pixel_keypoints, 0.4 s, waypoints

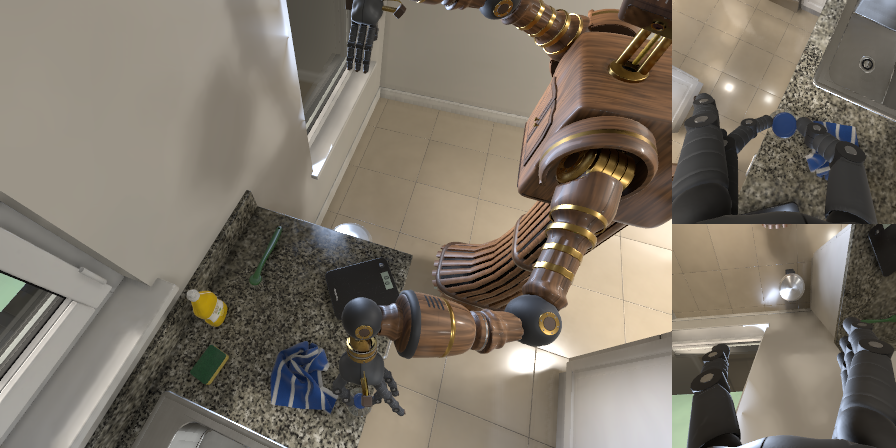R 85 -486 914, 4 50 86, -36 81 -46, 126, tips 0 -75 145, 23 74 147, 0 74 147, -23 74 147. L 54 384 716, 2 89 45, -100 1 4, 26, tips 0 24 145, 23 -84 143, 0 -20 146, -23 -78 145. Camera 1971, -4 -50 -86

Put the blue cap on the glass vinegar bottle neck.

R531170500 L524704513517760511531761512t500493498i500496497m500511496r500500500
